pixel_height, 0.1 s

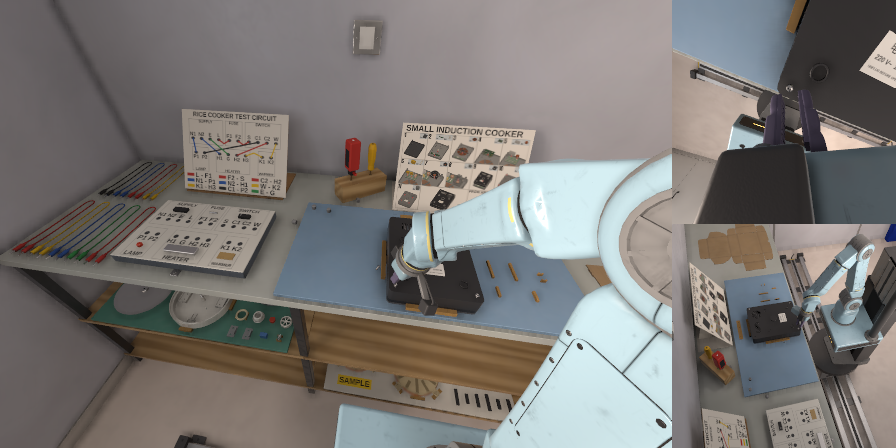R 141 491 362, -13 96 26, 90 1 43, 15. Base. Camera 599, 0 67 74, 100 0 0

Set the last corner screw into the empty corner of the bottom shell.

R394272112497474498500 B500500500
